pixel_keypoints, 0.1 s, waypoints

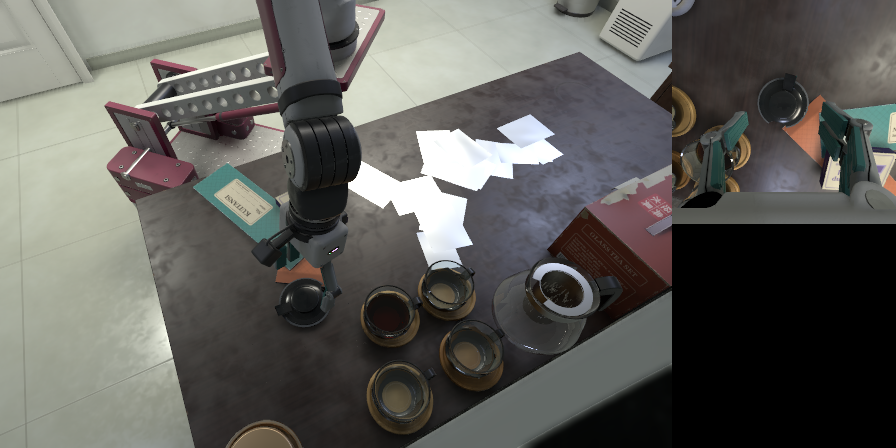R -45 85 589, -12 65 75, -65 -62 44, 90. Camera 608, 0 -57 -82

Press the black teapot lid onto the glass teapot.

R476510505492621505449548504
